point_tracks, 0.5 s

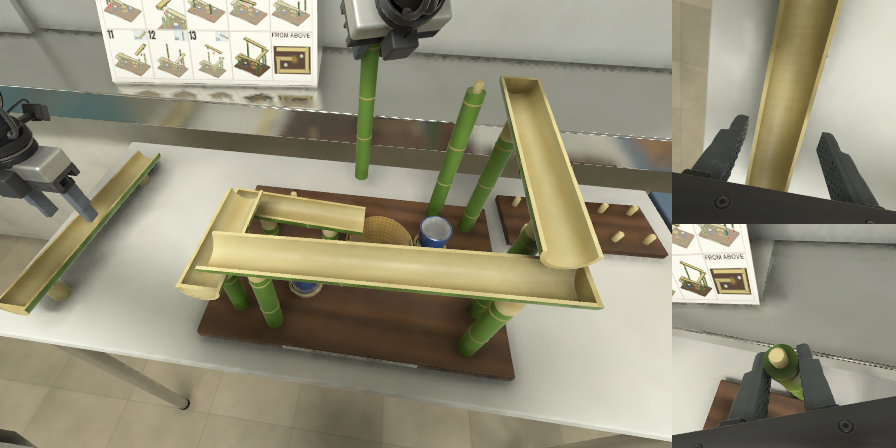R 48 -249 464, -18 -11 98, 97 -20 16, 25. L -447 -22 549, 0 63 78, 99 12 -9, 64. Base. Head 8 52. Camera 512, 0 -62 -78
0: (401.9, -0.5, 0.347)
1: (354.2, 48.6, 0.461)
2: (384.2, 44.9, 0.468)
10: (12.3, 153.0, 0.455)
11: (90.3, 212.8, 0.545)
12: (44.4, 207.1, 0.552)
base: (0.000, 0.000, 0.000)
head: (0.136, 0.899)

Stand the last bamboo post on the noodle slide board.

0: (293.0, 2.4, 0.343)
1: (278.8, 49.9, 0.458)
2: (293.0, 48.1, 0.461)
10: (12.1, 152.8, 0.455)
11: (90.2, 212.6, 0.545)
12: (44.3, 207.0, 0.552)
head: (0.134, 0.898)
